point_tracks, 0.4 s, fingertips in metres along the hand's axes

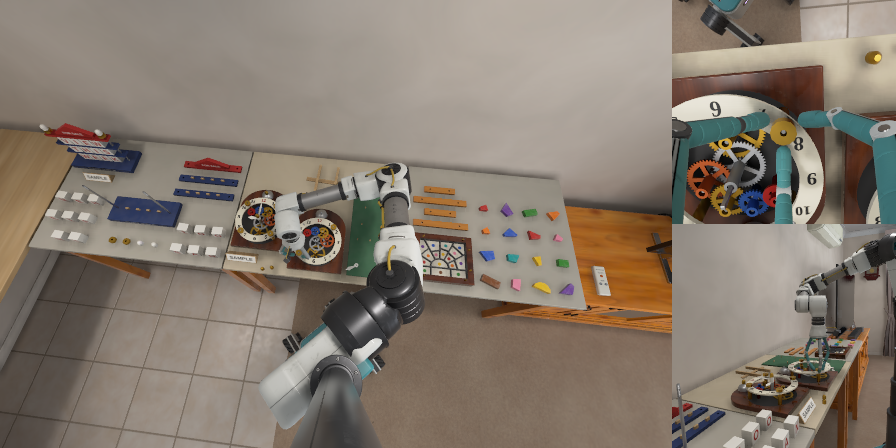R -154 117 1190, 0 39 92, -75 -61 25, 33, tips 0 -23 199, 20 11 199, -20 11 200. Base. Head -39 67. Camera 1229, 0 -39 -92
0: (293.8, 242.0, 1.080)
1: (302.2, 255.5, 1.184)
2: (293.1, 247.4, 1.197)
3 thumb: (0.000, -0.023, 0.199)
4 index: (0.020, 0.011, 0.199)
5 middle: (-0.020, 0.011, 0.200)
base: (0.000, 0.000, 0.000)
head: (-0.674, 1.170)

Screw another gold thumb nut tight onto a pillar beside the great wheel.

0: (293.8, 241.9, 1.080)
1: (301.2, 254.8, 1.185)
2: (294.3, 248.0, 1.196)
3 thumb: (0.000, -0.017, 0.199)
4 index: (0.015, 0.009, 0.199)
5 middle: (-0.014, 0.008, 0.199)
